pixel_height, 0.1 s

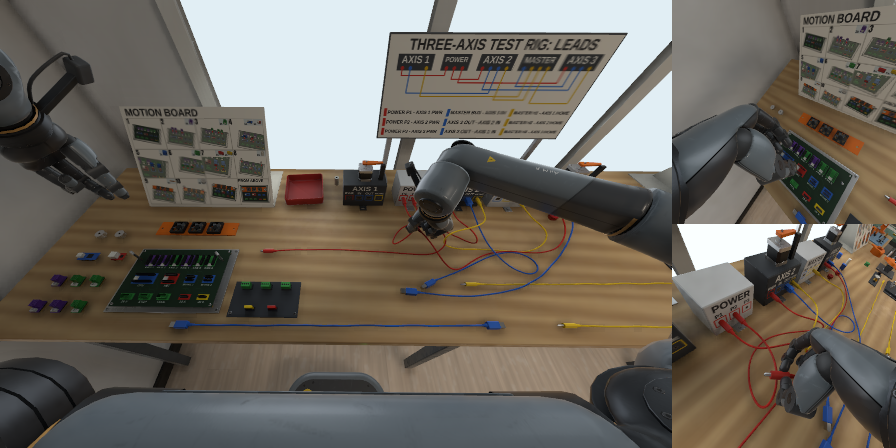R 214 481 364, -33 94 13, 92 28 26, 0, tips 16 36 107, 25 56 109, 6 45 63, -14 43 57. L -398 275 299, 25 97 -2, 88 -23 -42, 20, tips 16 -28 124, 25 -65 124, 6 -65 124, -13 -41 66. Base. Camera 559, 0 78 62, 100 0 0

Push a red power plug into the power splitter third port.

R423225079494528505501t503510495i499489494m500500500r500500500 L113188284t500500500i500499500m500499500r500500500 B500500500
